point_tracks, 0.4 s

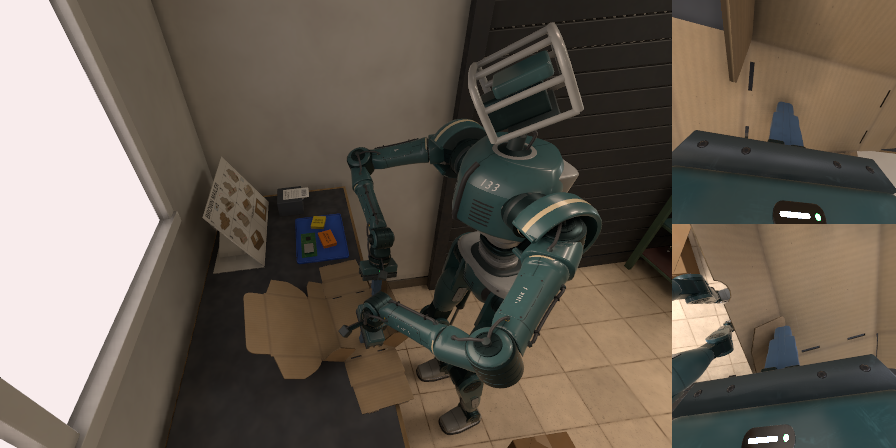R 129 227 1126, -4 88 47, -97 8 -23, 0. L 82 341 1025, -12 64 76, -22 -76 61, 0. Base. Camera 944, -6 -77 -64
0: (377.9, 261.8, 1.070)
1: (377.3, 291.8, 1.129)
2: (371.5, 292.6, 1.124)
10: (370.6, 320.5, 0.933)
11: (361.6, 334.3, 1.031)
12: (363.4, 340.8, 1.019)
base: (0.000, 0.000, 0.000)

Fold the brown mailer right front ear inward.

0: (367.8, 257.8, 1.058)
1: (367.9, 288.5, 1.116)
2: (362.0, 289.3, 1.111)
10: (370.2, 323.6, 0.942)
11: (361.3, 337.2, 1.039)
12: (363.1, 343.6, 1.027)
